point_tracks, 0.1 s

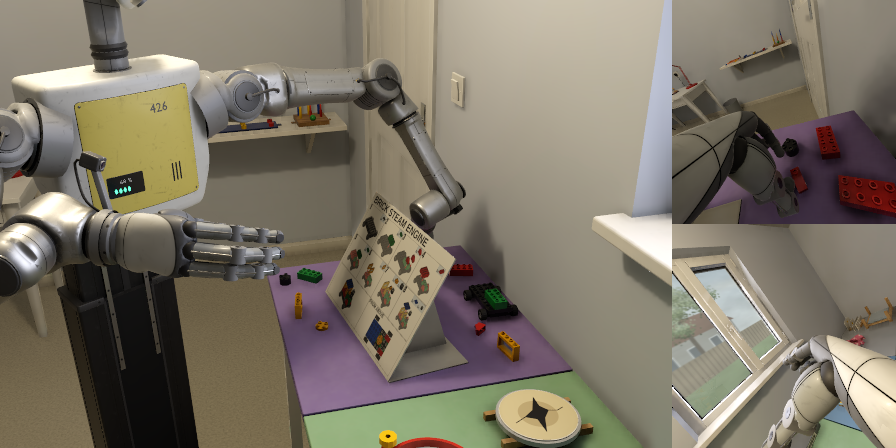R -103 13 792, 85 1 52, 51 16 -84, 104, tips 9 -10 133, 25 112 135, 7 113 135, -11 113 131. L 244 88 1846, 26 82 51, 47 35 -81, 19, tips 16 -27 122, 18 -75 124, 7 -47 80, -11 -43 72. Base. Camera 879, -4 -92 -40
0: (146.5, 233.4, 0.730)
1: (228.3, 225.4, 0.844)
2: (270.4, 243.8, 0.740)
3: (0.009, -0.010, 0.133)
4: (0.025, 0.112, 0.135)
5: (0.007, 0.113, 0.135)
6: (-0.011, 0.113, 0.131)
10: (414.7, 219.0, 1.786)
11: (427.3, 257.7, 1.831)
12: (419.3, 252.2, 1.862)
13: (0.016, -0.027, 0.122)
14: (0.018, -0.075, 0.124)
15: (0.007, -0.047, 0.080)
16: (-0.011, -0.043, 0.072)
base: (0.000, 0.000, 0.000)

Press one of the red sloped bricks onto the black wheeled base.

0: (146.7, 233.3, 0.730)
1: (228.5, 225.3, 0.845)
2: (270.6, 243.7, 0.740)
10: (415.0, 219.4, 1.785)
11: (427.6, 258.0, 1.831)
12: (419.6, 252.5, 1.862)
